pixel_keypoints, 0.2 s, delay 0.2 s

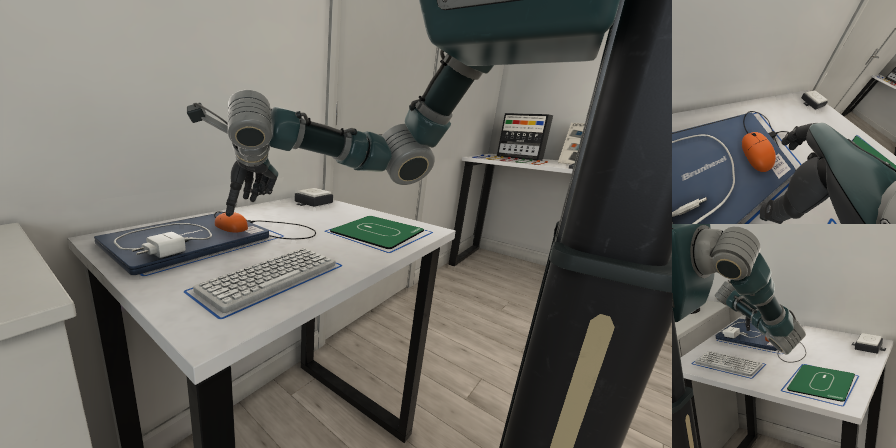R -204 -47 717, -34 85 40, 15 -37 92, 85, tips 15 -3 124, 23 97 125, 7 97 125, -10 40 66, -22 39 59. Base. Camera 1027, 5 -95 -30

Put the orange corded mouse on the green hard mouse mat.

R405383562380463579411450552t500500500i500500500m500500500r500500499l500501500 B500500500
